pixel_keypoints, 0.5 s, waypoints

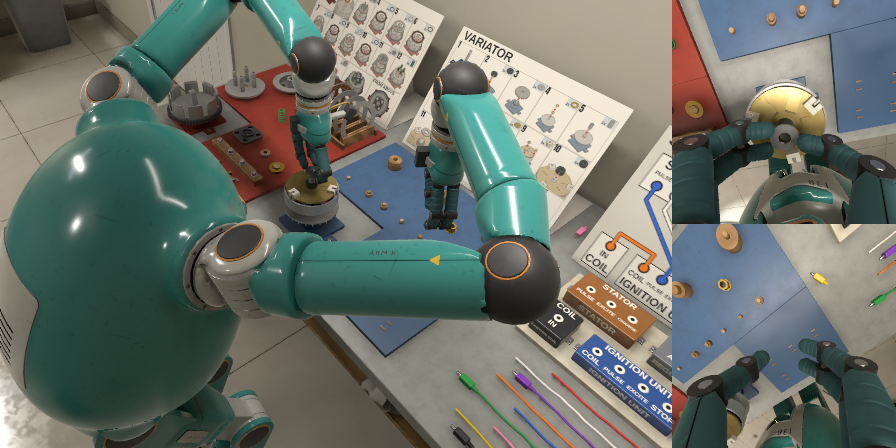R 164 -21 894, -3 71 71, 7 71 -70, 30, tips 0 -24 146, 12 23 147, -12 23 147. L -43 -100 1019, -3 70 71, 39 67 -63, 21, tips 0 21 130, 12 -17 131, -12 -17 130. Base. Camera 1644, 4 -70 -71

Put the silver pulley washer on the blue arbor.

R608395501593466498598494502t500500500i500500500m500500500 L476346501477431505473419496t500496498i500503499m500503499 B500500500
